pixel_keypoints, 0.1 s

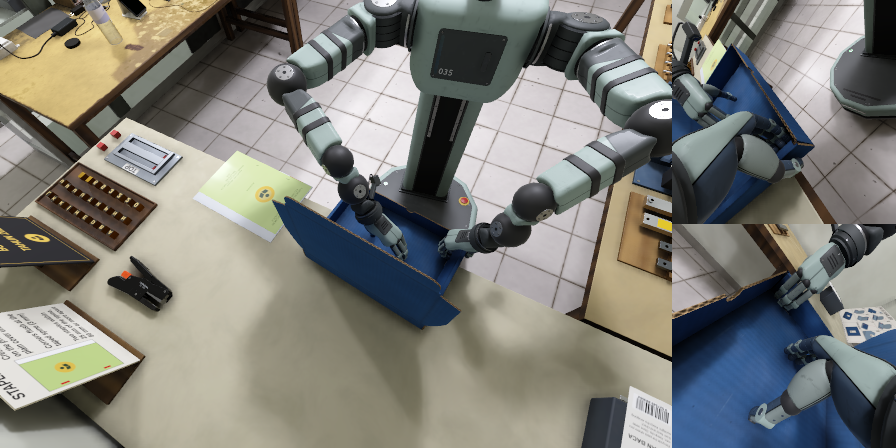R 134 53 868, 7 51 85, 77 51 -37, 81, tips 14 -8 102, 17 89 104, 4 88 106, -10 90 102. L 309 71 835, 27 56 78, 82 28 -49, 26, tips 13 -23 104, 17 -61 105, 4 -63 105, -10 -63 102. Base. Camera 1606, -6 -48 -87

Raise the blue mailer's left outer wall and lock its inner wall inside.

R553500527534516522562545535t500502500m501475502r500500500 L623503500629546505616541495t500497499i500504499m500503499r500500500 B500500500
